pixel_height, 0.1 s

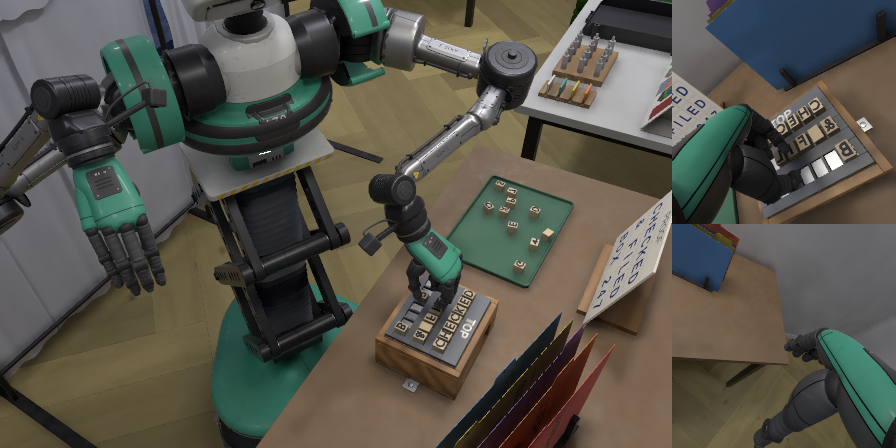R -292 589 562, 0 100 -1, 48 -1 -88, 96, tips 15 -12 123, 21 106 124, 4 106 125, -13 107 122, -28 104 102. L 123 839 664, -8 100 3, -84 -9 53, 14, tips 15 -26 124, 15 -65 125, 7 -44 74, -10 -40 66, -22 -39 59. Base. Camera 954, -3 70 72, 100 5 0

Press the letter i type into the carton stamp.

R143251366500500500500t500500500i500500500m500500500r500500500 L427298112502500501505t500501501i499491501m500500500l500500500 B500500500
